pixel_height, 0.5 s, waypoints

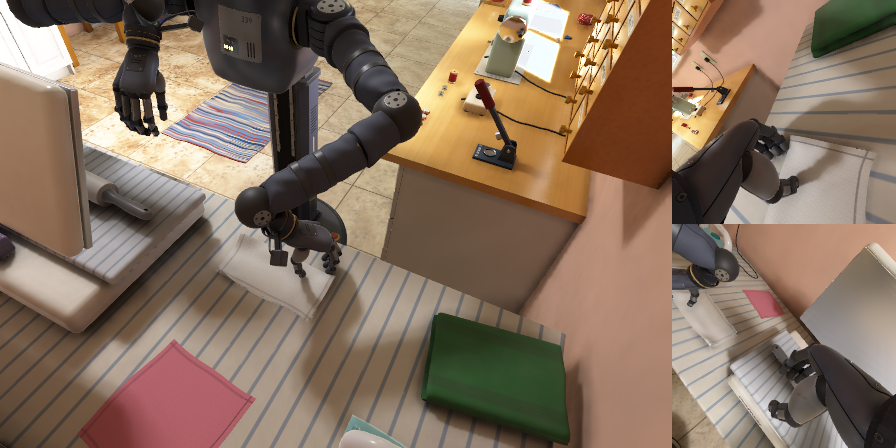R -344 491 733, 0 100 0, -10 0 -99, 40, tips 15 19 124, 21 74 125, 4 75 126, -13 75 122, -28 77 109. L -13 708 532, 0 100 0, -96 0 -29, 40, tips 15 -20 124, 21 -75 125, 4 -74 125, -13 -75 122, -27 -77 109. Camera 723, 3 73 69, 100 -4 0

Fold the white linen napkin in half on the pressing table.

R157121232500500500499t500500500i500500500m500500500l500500500 L311270013500500500480t501485498i500507499m500505499r500507500l500507500
